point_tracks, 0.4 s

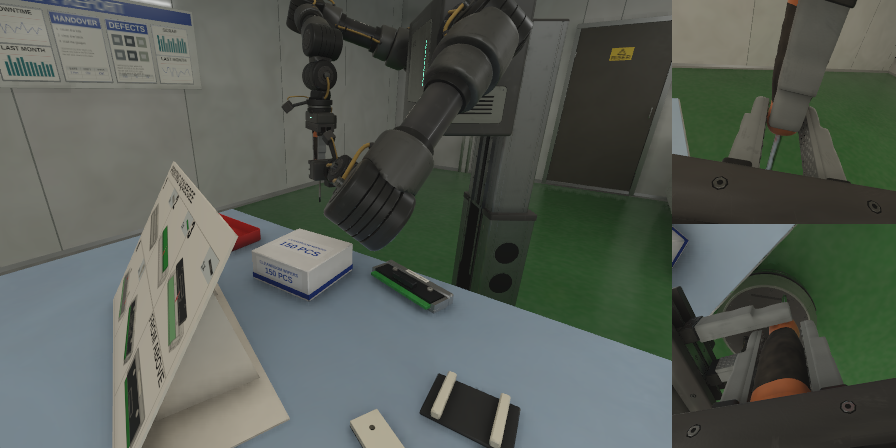R -47 -187 956, -2 93 36, -36 -34 87, 29. L -45 -169 962, -36 -28 89, 93 -13 33, 26. Base. Camera 392, 0 -93 -36
0: (318.3, 111.0, 0.913)
1: (321.0, 157.7, 0.935)
2: (315.5, 154.6, 0.978)
10: (334.1, 169.2, 0.855)
11: (326.7, 162.5, 0.969)
12: (311.0, 163.6, 0.954)
base: (0.000, 0.000, 0.000)

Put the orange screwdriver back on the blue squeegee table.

0: (318.3, 110.7, 0.913)
1: (322.9, 158.4, 0.920)
2: (313.7, 153.4, 0.992)
10: (334.1, 169.2, 0.855)
11: (322.3, 162.8, 0.965)
12: (315.5, 163.3, 0.958)
